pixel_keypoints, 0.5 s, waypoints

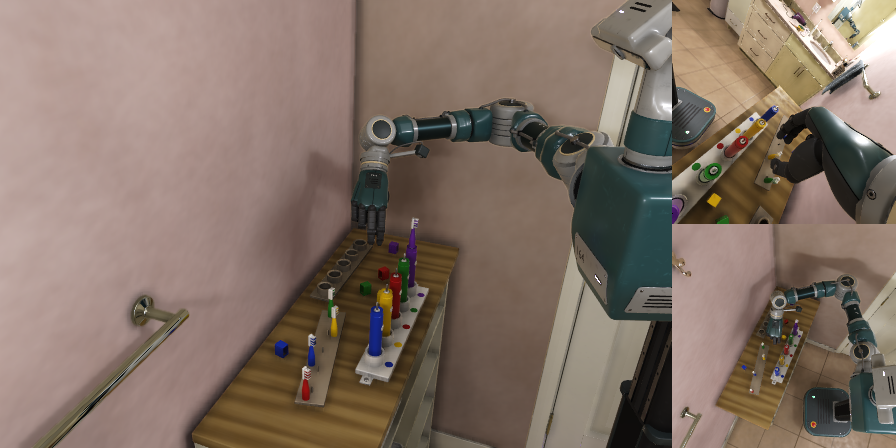R 89 23 1261, -2 90 43, -13 43 -89, 32, tips 15 24 124, 24 70 126, 6 70 125, -10 40 66, -21 39 59. Base. Camera 1703, 1 -89 -46

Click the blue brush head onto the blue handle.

R487544439488610442485629445t499500500i500500500m500501500r500500500l500500500 B500500500
